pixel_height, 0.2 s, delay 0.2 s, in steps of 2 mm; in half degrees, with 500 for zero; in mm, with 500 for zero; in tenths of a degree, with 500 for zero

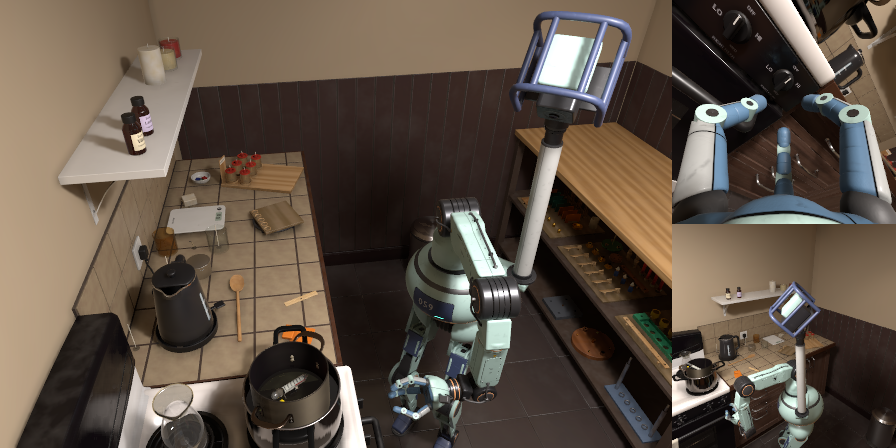R 148 1201 862, -99 0 -15, -14 -33 93, 46, tips 0 -31 146, 27 16 146, -26 15 146. Base. Camera 2034, -1 57 82, 100 2 0

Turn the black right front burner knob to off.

done
